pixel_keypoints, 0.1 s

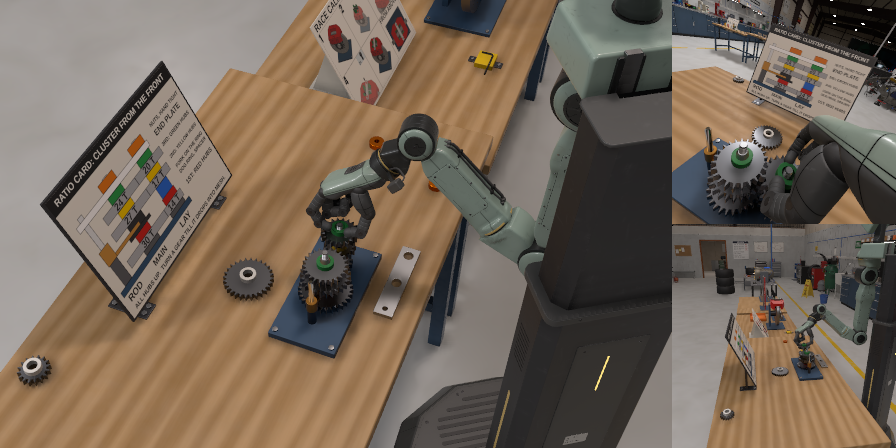R 5 18 1782, -10 85 51, -95 -23 19, 13, tips 30 34 128, 23 78 130, 8 54 76, -14 52 67. Base. Camera 1464, 0 -67 -75

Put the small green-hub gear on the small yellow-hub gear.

R509436506507518506498514505t497520491i504480489m500500500r500499501 B500500500
